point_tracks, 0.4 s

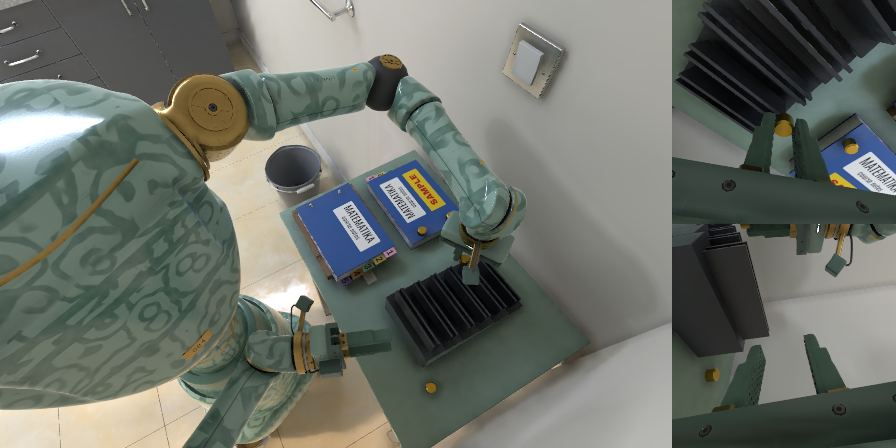R 83 201 599, 99 -15 -4, -12 -60 -79, 40. L 259 69 698, 14 45 88, -83 -43 35, 19. Base. Camera 750, -8 -52 -85
0: (314.2, 349.3, 0.604)
1: (383.1, 345.5, 0.623)
2: (382.8, 333.9, 0.576)
10: (477.3, 231.8, 0.592)
11: (455.1, 252.7, 0.705)
12: (473.8, 261.7, 0.691)
base: (0.000, 0.000, 0.000)

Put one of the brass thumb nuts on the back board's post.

0: (314.2, 349.4, 0.604)
1: (383.1, 345.6, 0.623)
2: (382.8, 334.0, 0.575)
10: (476.3, 231.6, 0.595)
11: (458.1, 254.6, 0.704)
12: (467.8, 258.7, 0.698)
